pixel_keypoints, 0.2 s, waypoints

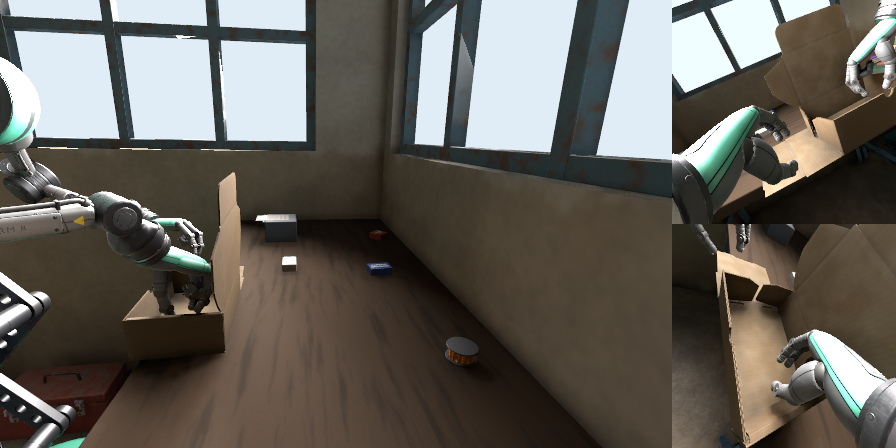R -274 154 591, -4 97 23, 51 -18 84, 30, tips 15 24 124, 23 69 125, 6 69 125, -10 40 66, -21 39 60. L -377 81 830, 52 85 -11, -84 53 13, 40, tips 15 -19 124, 23 -74 125, 6 -74 125, -10 -40 66, -22 -40 59. Base. Camera 360, 2 -97 -25

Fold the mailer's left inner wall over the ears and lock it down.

R345555513337656513361639512t500500500i500500500m500500500r500500499l500500500 L324500526344564533355547522t500500500i500500500m500500500r500500500l500500500 B500500500
